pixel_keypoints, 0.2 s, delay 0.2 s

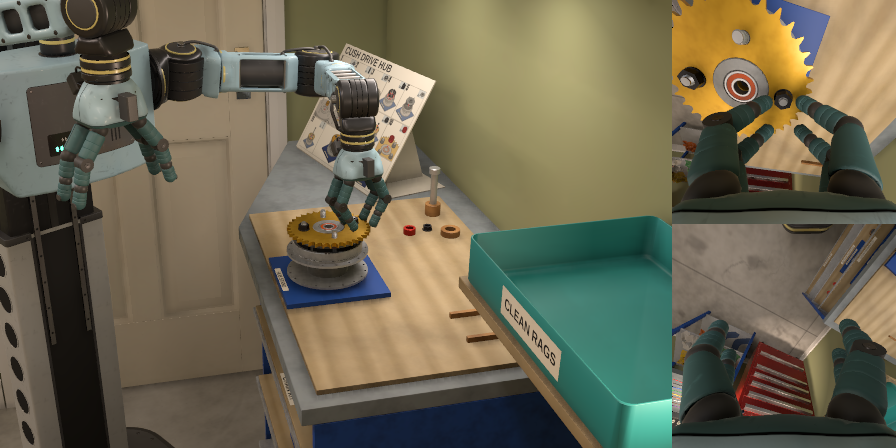R -277 -55 1123, 0 91 41, 72 -28 63, 112, tips 19 -66 131, 19 66 131, -19 66 131, -19 -66 131. L 41 -10 1593, 2 93 36, 89 -18 41, 23, tips 19 20 131, 19 -20 131, -19 -20 131, -19 20 131. Base. Camera 785, 0 -91 -41

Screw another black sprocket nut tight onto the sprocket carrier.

R273298500 L524395505529480515524496500t500500500i500501500m500500500r500500500 B500500500
